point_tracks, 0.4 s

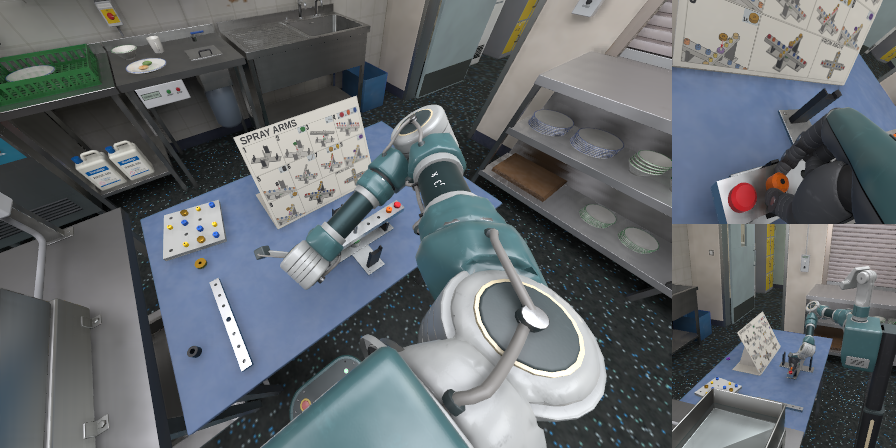R -54 85 649, 1 51 86, 18 -85 50, 4, tips 15 34 123, 16 60 125, 6 45 63, -10 43 56, -22 42 51. Base. Head -35 54. Camera 651, 0 -58 -81
0: (312.4, 233.1, 0.546)
1: (315.4, 256.2, 0.643)
2: (317.2, 248.7, 0.655)
3: (0.015, 0.034, 0.123)
4: (0.016, 0.060, 0.125)
5: (0.006, 0.045, 0.063)
6: (-0.010, 0.043, 0.056)
7: (-0.022, 0.042, 0.051)
base: (0.000, 0.000, 0.000)
head: (-0.607, 0.949)

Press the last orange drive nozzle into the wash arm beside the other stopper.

0: (312.2, 232.2, 0.546)
1: (315.5, 256.2, 0.643)
2: (317.5, 247.6, 0.656)
3: (0.015, 0.031, 0.124)
4: (0.016, 0.063, 0.125)
5: (0.006, 0.044, 0.063)
7: (-0.021, 0.041, 0.052)
base: (0.000, 0.000, -0.001)
